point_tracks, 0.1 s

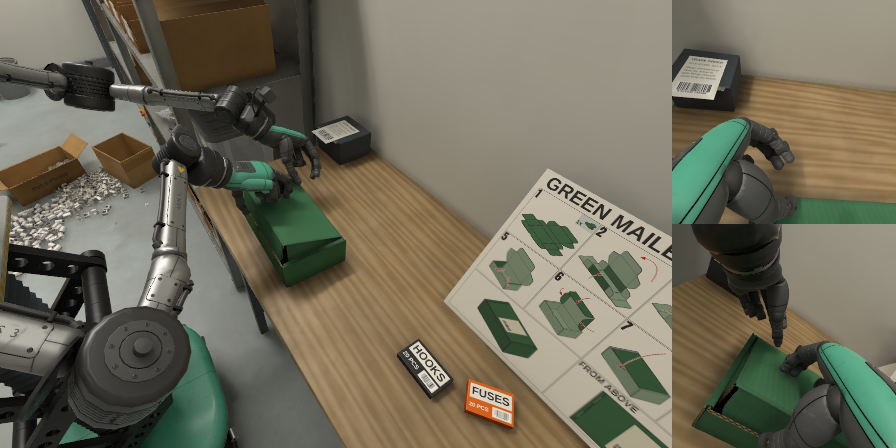R -155 -50 740, 10 59 80, 86 -46 24, 75, tips 15 3 125, 23 92 125, 6 94 125, -10 40 66, -21 39 59. L -67 -114 806, 39 91 14, -65 38 -66, 32, tips 7 -21 124, 24 -68 125, 6 -68 125, -10 -40 66, -21 -39 59. Base. Camera 1394, 1 -70 -72
0: (246.2, 158.3, 0.644)
1: (242.7, 209.6, 0.729)
2: (282.8, 190.2, 0.751)
3: (0.015, 0.003, 0.125)
4: (0.023, 0.092, 0.125)
5: (0.006, 0.094, 0.125)
6: (-0.010, 0.040, 0.066)
7: (-0.021, 0.039, 0.059)
10: (285.6, 125.7, 0.790)
11: (298.6, 177.5, 0.789)
12: (314.1, 171.3, 0.823)
13: (0.007, -0.021, 0.124)
14: (0.024, -0.068, 0.125)
15: (0.006, -0.068, 0.125)
16: (-0.010, -0.040, 0.066)
17: (-0.021, -0.039, 0.059)
base: (0.000, 0.000, 0.000)

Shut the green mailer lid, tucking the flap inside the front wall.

0: (251.7, 159.6, 0.653)
1: (240.8, 210.9, 0.730)
2: (281.6, 195.4, 0.760)
3: (0.015, 0.002, 0.125)
4: (0.023, 0.091, 0.125)
5: (0.006, 0.090, 0.125)
10: (276.7, 115.5, 0.789)
11: (289.9, 167.3, 0.789)
12: (305.2, 161.7, 0.822)
13: (0.013, -0.024, 0.124)
14: (0.024, -0.067, 0.125)
